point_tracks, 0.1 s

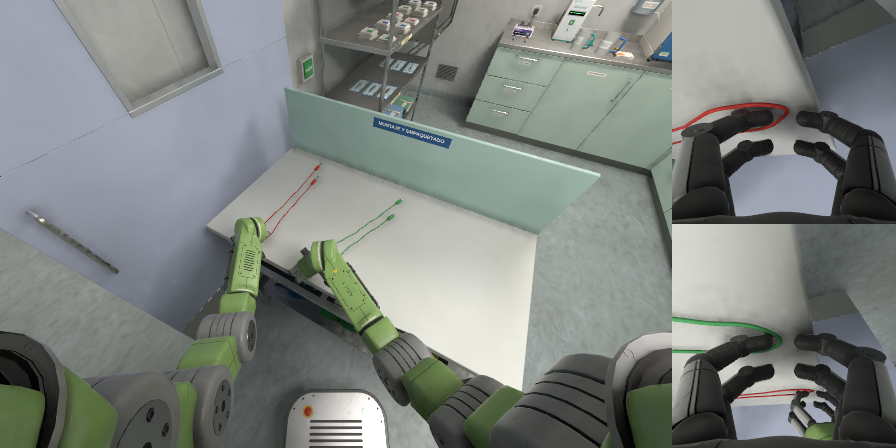R -109 152 894, -32 28 90, -72 55 -43, 21, tips 18 -19 130, 18 18 129, -18 19 130, -18 -19 130. L -324 50 969, -31 12 94, -84 43 -33, 22, tips 18 19 130, 18 -19 130, -18 -19 130, -18 19 130. Base. Head 0 52. Camera 806, 0 -61 -79
0: (312.3, 261.5, 0.785)
1: (308.5, 262.7, 0.902)
2: (299.5, 269.9, 0.885)
3: (0.018, -0.019, 0.130)
4: (0.018, 0.018, 0.129)
5: (-0.018, 0.019, 0.130)
6: (-0.018, -0.019, 0.130)
10: (249.7, 233.8, 0.856)
11: (244.8, 238.6, 0.962)
12: (255.2, 233.8, 0.976)
13: (0.018, 0.019, 0.130)
14: (0.018, -0.019, 0.130)
15: (-0.018, -0.019, 0.130)
16: (-0.018, 0.019, 0.130)
base: (0.000, 0.000, 0.000)
head: (-0.001, 0.909)

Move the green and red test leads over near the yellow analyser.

0: (312.9, 262.4, 0.789)
1: (309.3, 263.3, 0.907)
2: (299.8, 271.0, 0.889)
3: (0.018, -0.020, 0.132)
4: (0.018, 0.020, 0.131)
10: (250.3, 235.1, 0.861)
11: (245.2, 240.0, 0.967)
12: (255.8, 235.0, 0.981)
13: (0.018, 0.020, 0.131)
14: (0.018, -0.020, 0.131)
